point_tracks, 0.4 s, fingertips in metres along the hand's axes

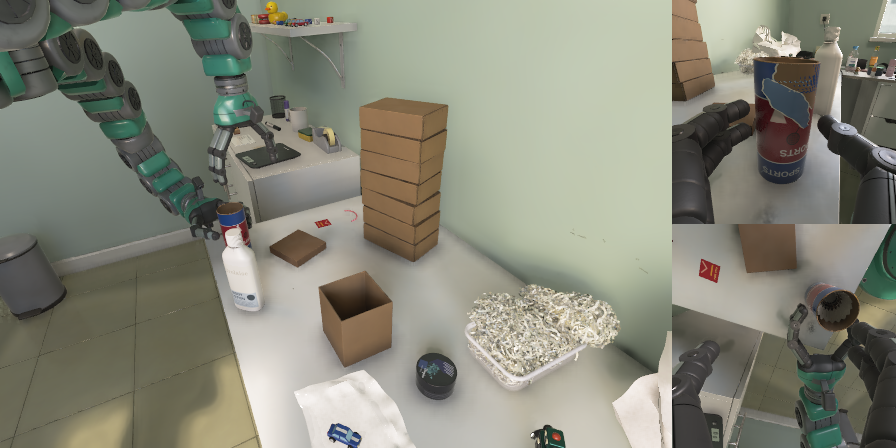R -184 -122 758, 6 85 52, -68 41 -60, 118, tips 0 -68 146, 12 67 146, -12 67 146. L -228 7 784, 71 33 -62, -70 41 -59, 60, tips 0 39 146, 12 -38 147, -12 -38 147. Camera 458, -6 -85 -52
0: (235.2, 106.1, 0.696)
1: (272.7, 154.8, 0.800)
2: (217.8, 175.8, 0.717)
3 thumb: (0.000, -0.068, 0.146)
4 index: (0.012, 0.067, 0.146)
5 middle: (-0.012, 0.067, 0.146)
10: (202.3, 209.2, 0.858)
11: (212.6, 234.0, 0.760)
12: (245.0, 218.7, 0.807)
13 thumb: (0.000, 0.039, 0.146)
14 index: (0.012, -0.038, 0.147)
15 middle: (-0.012, -0.038, 0.147)

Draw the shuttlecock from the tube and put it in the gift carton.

0: (239.5, 119.7, 0.706)
1: (276.0, 166.0, 0.810)
2: (222.2, 188.0, 0.727)
10: (203.3, 209.8, 0.855)
11: (213.7, 234.9, 0.757)
12: (246.5, 219.3, 0.805)
13 thumb: (0.000, 0.040, 0.146)
14 index: (0.012, -0.039, 0.147)
15 middle: (-0.012, -0.039, 0.147)
